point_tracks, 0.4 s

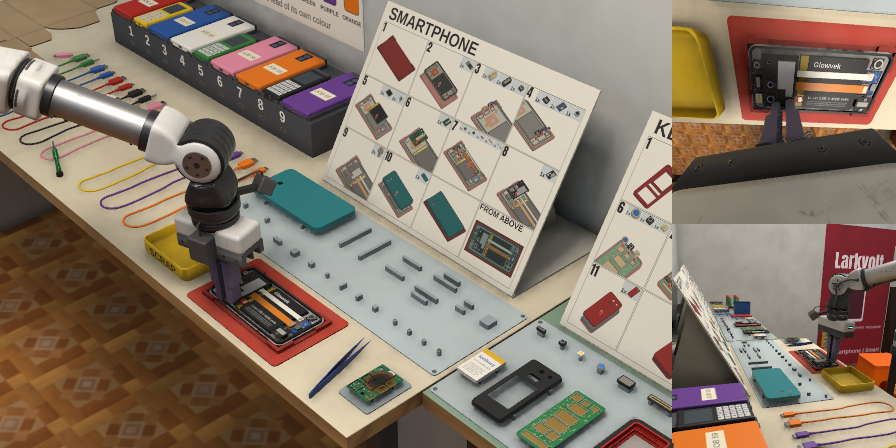R -147 92 1532, 8 82 57, 83 27 -50, 7. Camera 949, -5 -83 -56
0: (215.2, 217.7, 1.464)
1: (219.6, 287.1, 1.539)
2: (235.0, 292.9, 1.525)

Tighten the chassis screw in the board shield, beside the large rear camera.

0: (220.0, 217.7, 1.462)
1: (221.0, 291.5, 1.529)
2: (241.7, 287.8, 1.532)
